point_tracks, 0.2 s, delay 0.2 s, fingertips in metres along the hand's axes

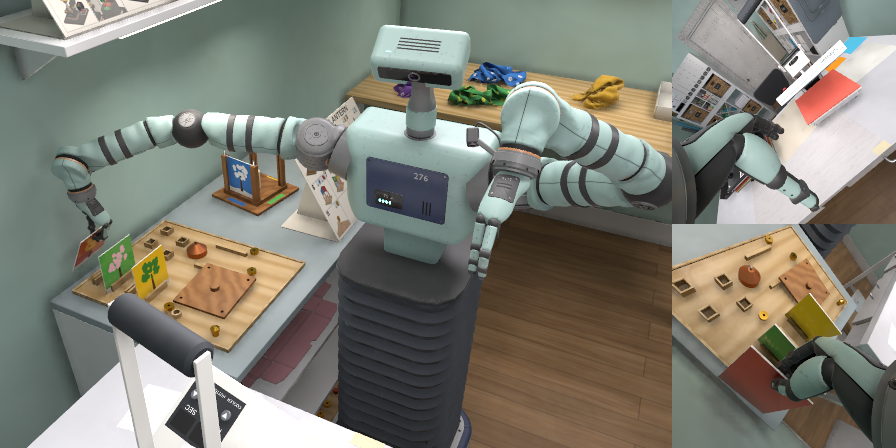R -607 24 1574, -42 63 65, 80 60 -6, 0, tips 13 35 103, 20 46 105, 5 47 105. L 214 38 893, 0 83 55, 45 -49 75, 81, tips 13 10 103, 18 -89 104, 3 -90 105. Base. Camera 1036, 0 -83 -55
0: (102.4, 201.5, 1.496)
1: (90.7, 230.1, 1.575)
2: (96.8, 234.9, 1.573)
3 thumb: (0.013, 0.035, 0.103)
4 index: (0.020, 0.046, 0.105)
5 middle: (0.005, 0.047, 0.105)
10: (497.1, 176.0, 0.827)
11: (493.9, 231.8, 0.931)
12: (475.1, 268.8, 0.855)
13 thumb: (0.013, 0.010, 0.103)
14 index: (0.018, -0.089, 0.104)
15 middle: (0.003, -0.090, 0.105)
base: (0.000, 0.000, 0.000)

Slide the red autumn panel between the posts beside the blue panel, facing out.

0: (115.6, 171.1, 1.478)
1: (100.6, 206.1, 1.544)
2: (108.1, 209.7, 1.546)
3 thumb: (0.015, 0.045, 0.100)
4 index: (0.019, 0.039, 0.103)
5 middle: (0.004, 0.042, 0.102)
10: (497.7, 175.6, 0.827)
11: (494.4, 231.6, 0.931)
12: (475.6, 268.4, 0.856)
